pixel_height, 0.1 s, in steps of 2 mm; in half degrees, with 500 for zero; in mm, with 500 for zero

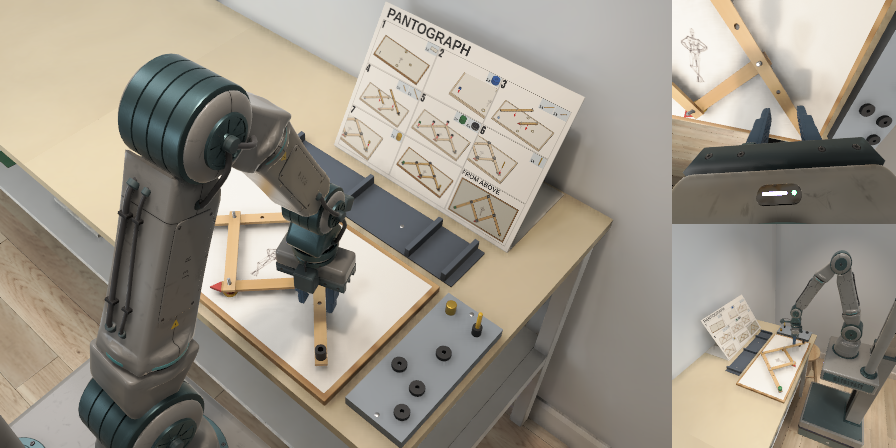R -45 971 685, -1 100 0, 92 1 -40, 37. Camera 1853, -1 76 65, 100 2 0

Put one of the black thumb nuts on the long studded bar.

R349317441500493499500
